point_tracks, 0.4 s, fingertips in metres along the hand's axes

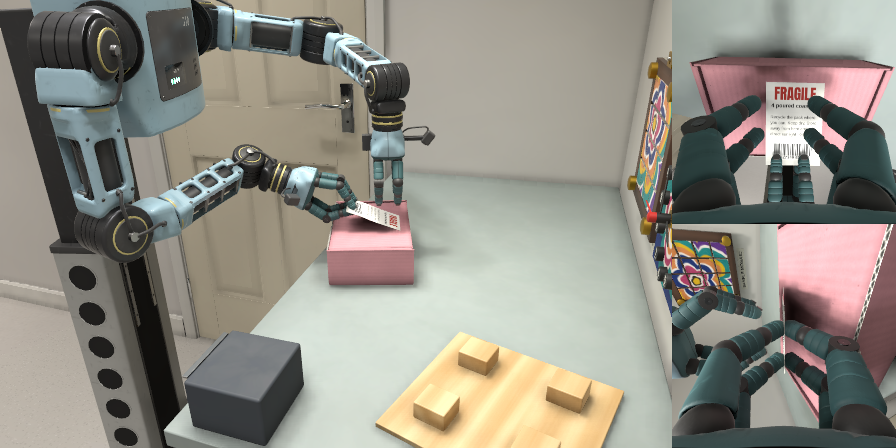R 28 -40 1080, 94 34 7, -34 85 41, 0, tips 18 -6 130, 19 6 130, -19 6 129, -19 -6 129. L 105 -62 1075, 5 92 40, -6 40 -91, 42, tips 19 30 131, 19 -29 131, -19 -29 131, -19 29 131. Base. Camera 517, -5 -91 -40
0: (293.3, 183.0, 1.072)
1: (350.6, 199.2, 1.076)
2: (347.2, 207.7, 1.084)
3 thumb: (0.018, -0.006, 0.130)
4 index: (0.019, 0.006, 0.130)
5 middle: (-0.019, 0.006, 0.129)
6 ring: (-0.019, -0.006, 0.129)
10: (386.4, 134.0, 1.028)
11: (387.4, 197.7, 1.047)
12: (386.3, 187.0, 1.104)
13 thumb: (0.019, 0.030, 0.131)
14 index: (0.019, -0.029, 0.131)
15 middle: (-0.019, -0.029, 0.131)
16 ring: (-0.019, 0.029, 0.131)
base: (0.000, 0.000, 0.000)

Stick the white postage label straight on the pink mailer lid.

0: (294.1, 184.0, 1.074)
1: (350.3, 203.3, 1.081)
2: (346.3, 211.5, 1.089)
3 thumb: (0.018, 0.002, 0.126)
4 index: (0.019, -0.005, 0.124)
5 middle: (-0.019, -0.004, 0.125)
6 ring: (-0.019, 0.006, 0.124)
10: (386.0, 155.4, 1.035)
11: (387.3, 218.2, 1.055)
12: (386.7, 206.4, 1.111)
13 thumb: (0.018, 0.030, 0.131)
15 middle: (-0.019, -0.028, 0.131)
